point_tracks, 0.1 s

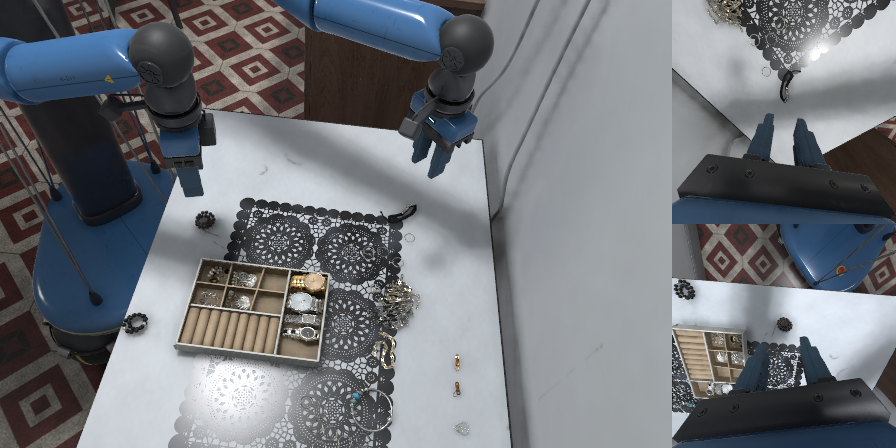R -223 -75 801, -6 58 81, -16 -81 57, 44. L 153 -103 849, -6 58 81, -59 -68 44, 30. Camera 745, 6 -58 -81
0: (177.5, 117.8, 0.704)
1: (192.2, 191.0, 0.783)
2: (192.1, 160.0, 0.819)
10: (444.4, 105.3, 0.751)
11: (417.4, 151.6, 0.860)
12: (437.6, 170.3, 0.838)

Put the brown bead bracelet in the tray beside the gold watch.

0: (180.2, 128.2, 0.719)
1: (194.4, 198.9, 0.799)
2: (194.2, 168.1, 0.835)
10: (441.5, 115.3, 0.767)
11: (415.4, 159.5, 0.876)
12: (435.1, 178.1, 0.854)
